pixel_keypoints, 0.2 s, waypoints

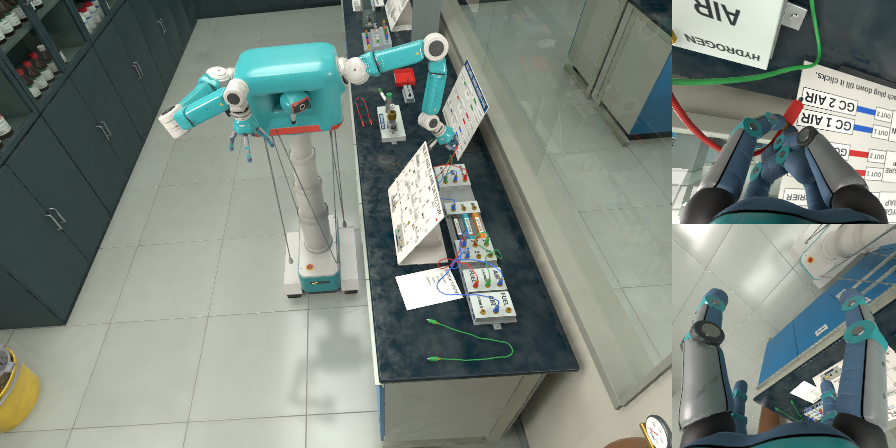R -301 -278 1545, 8 66 74, 100 -8 -4, 126, tips 0 -73 123, 72 0 123, 0 72 123, -72 0 123. L 539 -354 1943, 71 37 60, -66 5 75, 0, tips 0 -17 96, 7 0 124, 0 16 68, -8 0 124. Base. Camera 2226, -8 -66 -74

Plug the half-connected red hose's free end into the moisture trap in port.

R407340500t500500500 L608353487622380481626379480t500494490i489500494m500501511r511500494
